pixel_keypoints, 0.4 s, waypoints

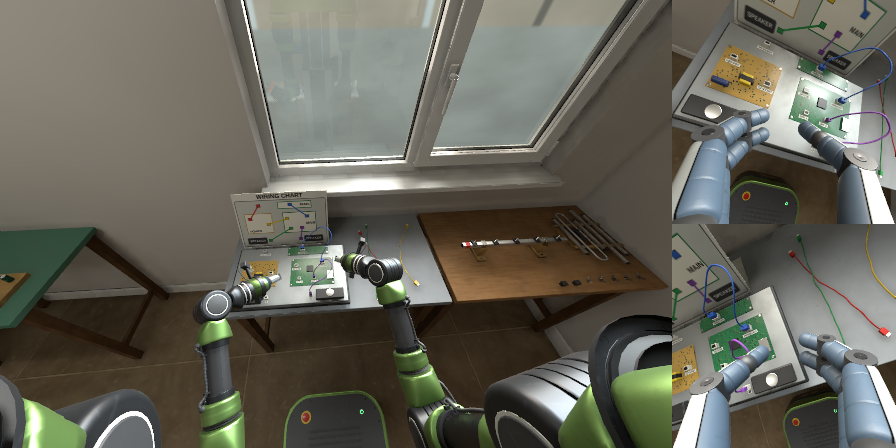R 54 142 821, -3 15 99, 97 26 -1, 32, tips 0 -25 145, 12 24 147, -12 24 147. L -239 197 781, 1 6 100, 93 -36 2, 31, tips 0 24 145, 12 -24 147, -12 -23 146. Base. Camera 1668, 0 -67 -74

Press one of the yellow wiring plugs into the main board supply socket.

R529576472515565474529571479t500500500i500500500m500500500 L418594500439578500423588500t500500500i500499500m500501500
